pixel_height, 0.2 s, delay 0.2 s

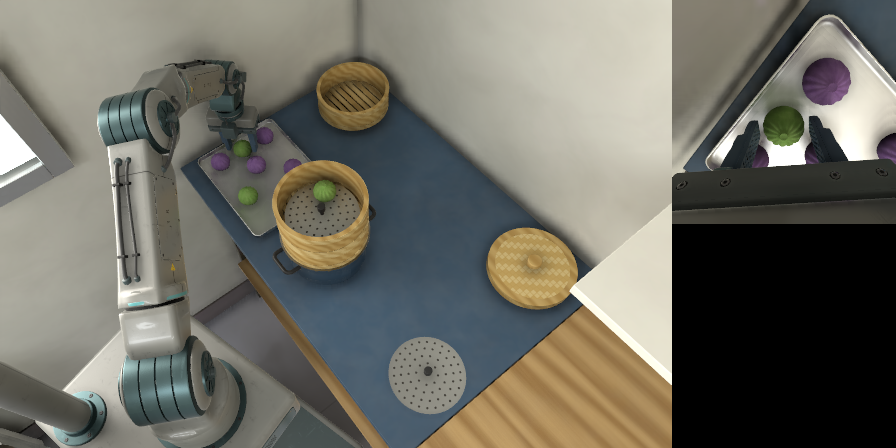R -287 1015 834, 1 100 0, 99 -1 -13, 54. Camera 1042, -5 86 51, 100 5 0

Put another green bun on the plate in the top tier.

R241146021500500500493
